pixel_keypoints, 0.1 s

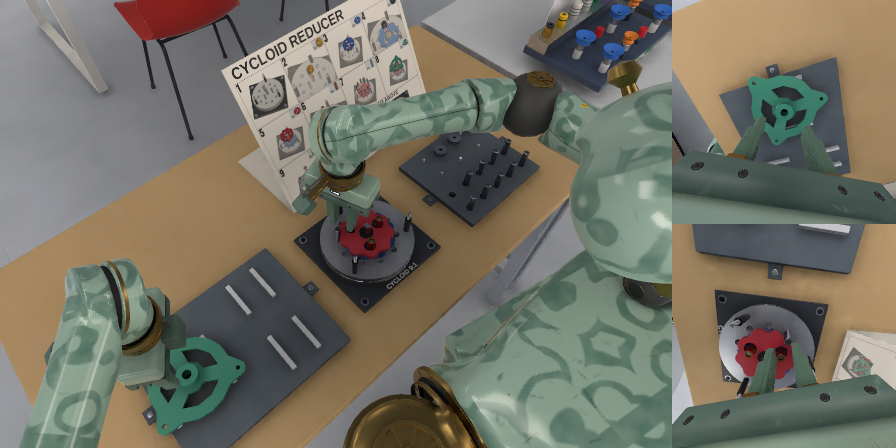R 12 -7 801, 2 56 83, -88 -39 28, 23. L -234 193 644, 1 55 83, -20 -82 54, 50. Base. Camera 754, -2 -56 -83

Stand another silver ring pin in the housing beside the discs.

R532406489541482490518468490 L304656500334667500334740500 B500500500
